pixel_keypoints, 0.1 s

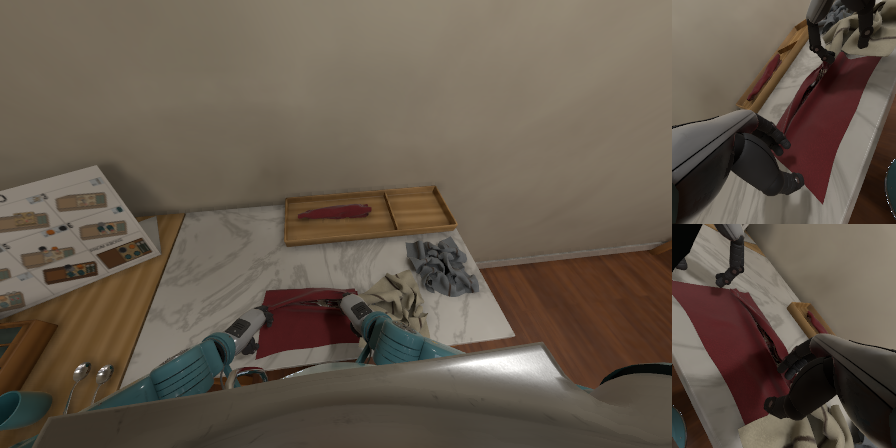R 40 246 573, 0 59 81, -45 -72 53, 40, tips 15 19 124, 21 74 125, 4 74 125. L -185 273 555, 0 59 81, -31 76 -56, 40, tips 15 -19 124, 21 -74 125, 4 -74 125. Base. Camera 1493, 0 -61 -79

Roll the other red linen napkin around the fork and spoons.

R515630507518669501506631508t500500500i500500500m500500500 L410656507418693502433650508t500501500i500500500m500500500 B500500500
